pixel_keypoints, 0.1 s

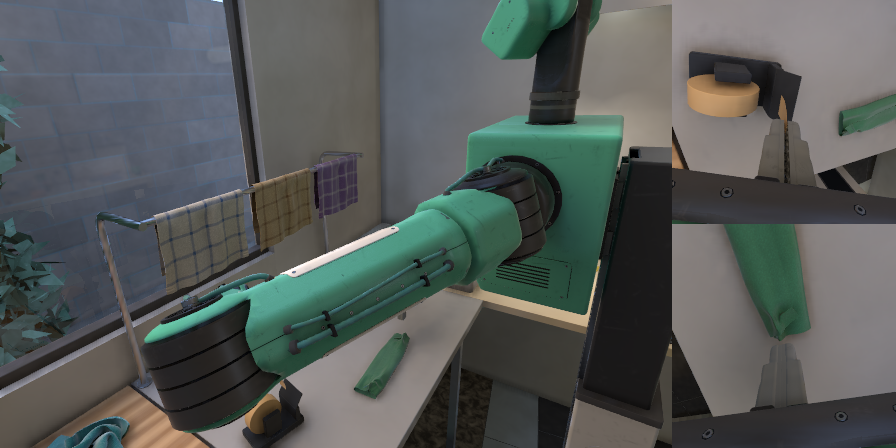R 195 268 1104, 7 94 34, -82 -14 56, 0. L -136 317 819, 30 79 53, 68 -57 46, 2. Base. Camera 730, -5 -94 -34

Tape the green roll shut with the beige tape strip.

R564580500568636498560631502 L415662501443706502433721498 B500500500
